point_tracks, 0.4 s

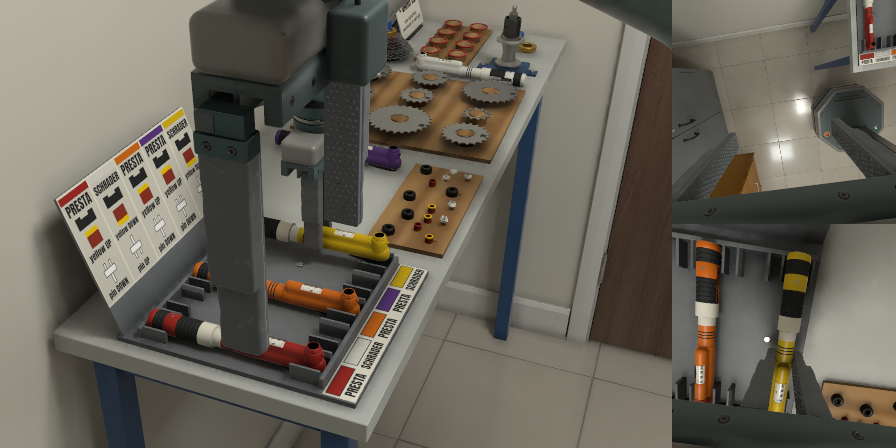R -25 13 1200, -1 85 53, 37 -49 79, 22. L -22 21 515, 0 85 53, 38 -49 79, 128. Base. Camera 1542, 1 -85 -53
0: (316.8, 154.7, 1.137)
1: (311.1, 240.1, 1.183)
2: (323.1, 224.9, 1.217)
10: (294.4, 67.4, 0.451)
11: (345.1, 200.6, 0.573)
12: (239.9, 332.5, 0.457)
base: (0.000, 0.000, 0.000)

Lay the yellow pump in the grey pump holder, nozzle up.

0: (317.1, 166.0, 1.146)
1: (314.6, 246.2, 1.202)
2: (320.2, 238.8, 1.218)
10: (294.8, 67.7, 0.451)
11: (345.3, 201.0, 0.573)
12: (240.0, 332.9, 0.456)
